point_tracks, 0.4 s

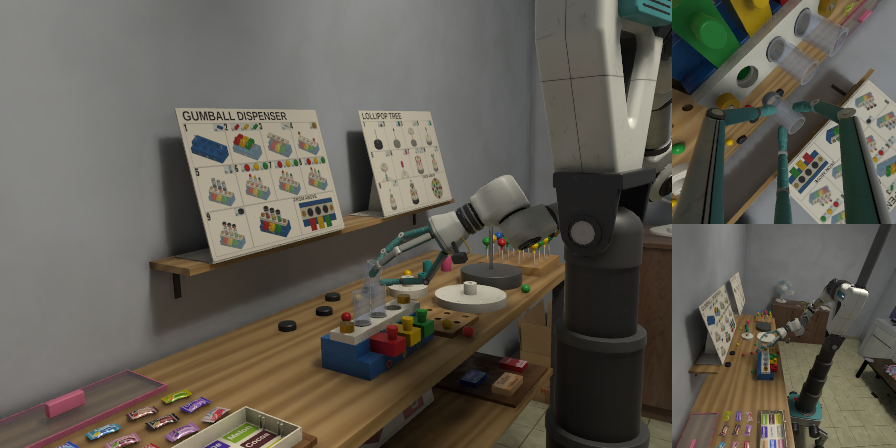R 88 103 1162, -80 52 30, -56 -82 -8, 32, tips 0 -20 198, 21 9 199, -21 10 199. Base. Camera 1235, -4 -99 -16
0: (426.3, 243.2, 1.126)
1: (384.3, 282.5, 1.164)
2: (370.5, 262.2, 1.160)
3: (0.000, -0.020, 0.198)
4: (0.021, 0.009, 0.199)
5: (-0.021, 0.010, 0.199)
base: (0.000, 0.000, 0.000)

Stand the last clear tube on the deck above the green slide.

0: (452.0, 247.9, 1.102)
1: (404.6, 284.3, 1.134)
2: (395.1, 269.5, 1.129)
3: (0.000, -0.019, 0.198)
4: (0.012, 0.007, 0.197)
5: (-0.013, 0.008, 0.197)
